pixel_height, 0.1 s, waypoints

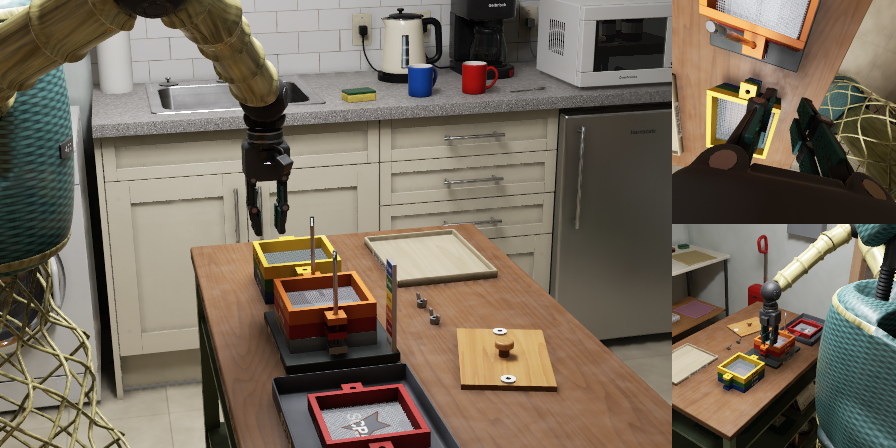R -133 591 1784, 0 100 -1, -97 0 -23, 30. Base. Camera 771, 0 32 95, 100 2 0

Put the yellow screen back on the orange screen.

R260214167501501500500 B501500500
